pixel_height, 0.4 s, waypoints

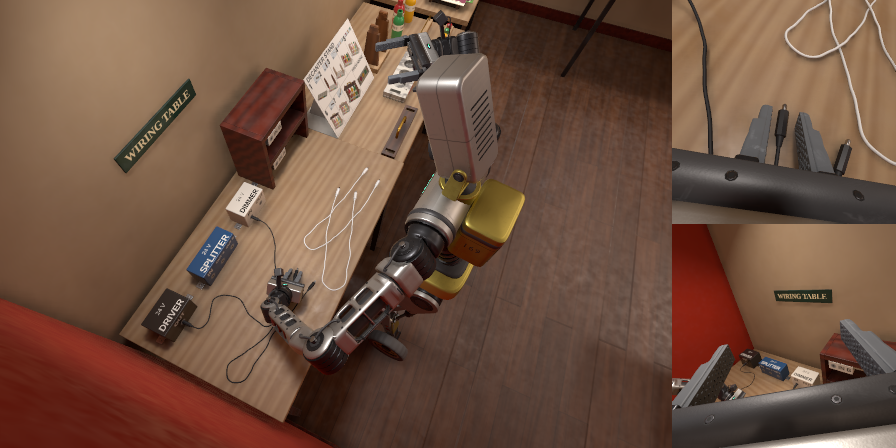R 133 641 803, -98 7 -21, -21 -2 98, 110. L -129 1219 454, 22 60 77, 96 0 -27, 25. Base. Camera 1239, 1 88 47, 100 -1 0

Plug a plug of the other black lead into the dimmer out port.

R385062598 L294274014500500500500 B500500500
